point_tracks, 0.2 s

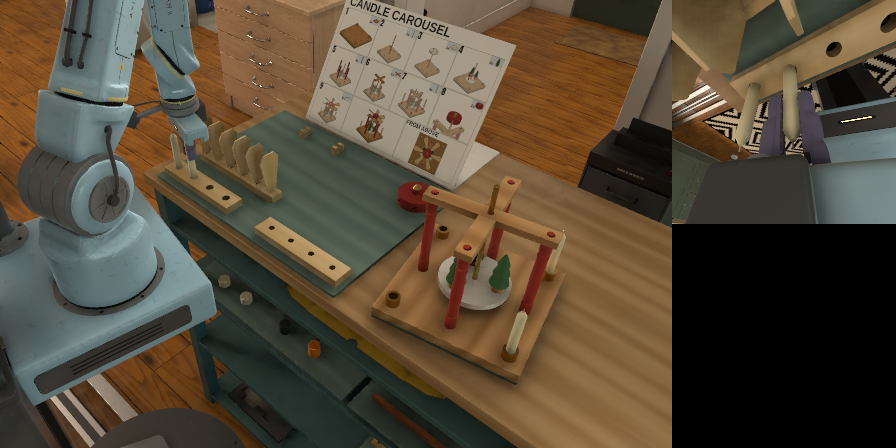R -290 -147 1122, -1 76 65, 54 55 -64, 12. Base. Camera 710, 1 -76 -65
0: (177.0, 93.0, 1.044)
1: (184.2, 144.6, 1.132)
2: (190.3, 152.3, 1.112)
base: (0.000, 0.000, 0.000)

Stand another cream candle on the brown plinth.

0: (175.4, 84.7, 1.033)
1: (183.9, 138.8, 1.117)
2: (187.7, 143.6, 1.105)
